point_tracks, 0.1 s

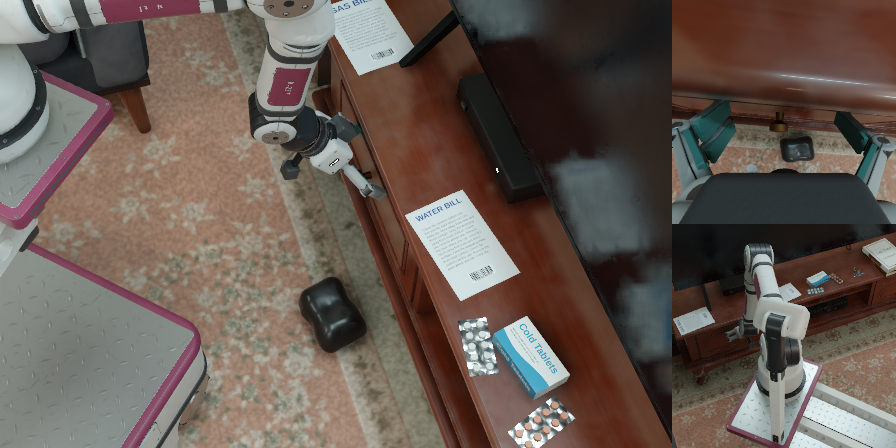R 51 -96 1647, 58 25 77, 38 76 -53, 120. Camera 1457, 1 -52 -85
0: (323.3, 141.7, 1.554)
1: (349.8, 134.5, 1.684)
2: (383.2, 196.6, 1.610)

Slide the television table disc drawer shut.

0: (326.0, 141.2, 1.555)
1: (352.7, 133.9, 1.685)
2: (386.0, 195.9, 1.610)
